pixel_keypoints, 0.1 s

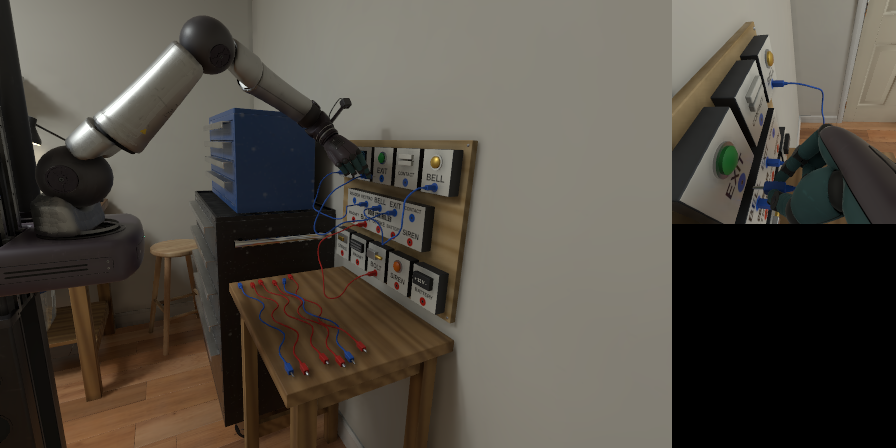R 84 -141 940, 56 69 46, 31 34 -89, 1, tips 16 35 124, 16 57 126, 7 45 63, -10 43 56, -22 42 51. Base. Camera 456, 4 -97 -23

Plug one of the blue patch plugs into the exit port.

R508374505530423500532425508t500511496i502490496m500499500r500500500l500500500 B500500500
